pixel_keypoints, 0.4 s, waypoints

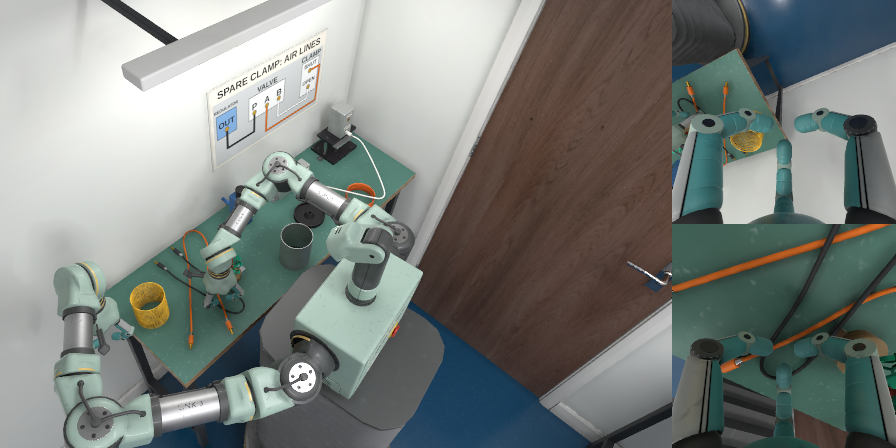R -346 223 1513, -15 62 77, 54 -61 58, 27, tips 0 -22 134, 18 11 132, -18 10 133. L -530 260 1158, -14 61 78, -53 61 -58, 26, tips 0 21 133, 18 -10 132, -19 -10 133. Base. Camera 2188, 14 -61 -78

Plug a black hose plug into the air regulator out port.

R375557432369600435385584437t500501499i500500500m499501500 L259629500262680498280654501t500501499i500500500m500500500
